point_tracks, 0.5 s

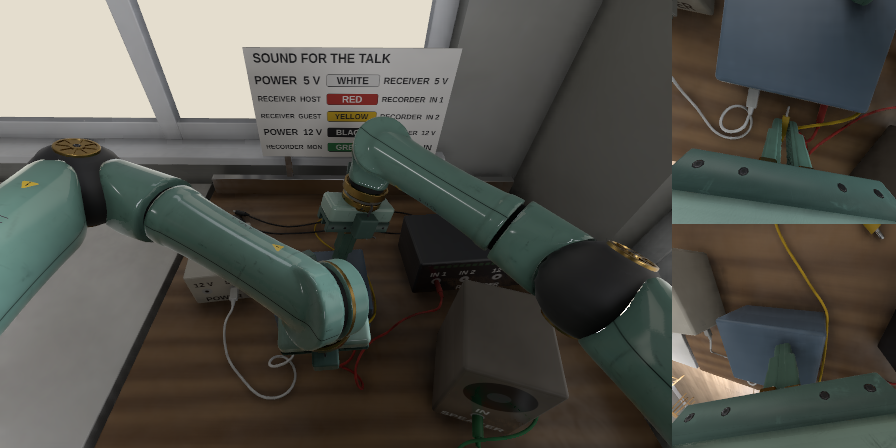R 7 58 555, -27 79 55, 90 1 43, 0. L -16 188 478, -1 54 84, 100 -6 5, 9. Base. Head 13 45. Camera 1311, 0 -71 -70
0: (359.5, 199.5, 0.490)
1: (333.8, 255.6, 0.551)
2: (343.8, 255.2, 0.560)
10: (322.7, 324.2, 0.377)
11: (333.6, 343.9, 0.479)
12: (315.2, 345.2, 0.478)
base: (0.000, 0.000, 0.000)
head: (0.219, 0.781)

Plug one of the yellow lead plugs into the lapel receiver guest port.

0: (359.0, 203.7, 0.497)
1: (333.8, 258.8, 0.558)
2: (343.7, 258.3, 0.566)
10: (322.6, 324.6, 0.390)
11: (330.8, 343.8, 0.492)
12: (318.2, 344.8, 0.491)
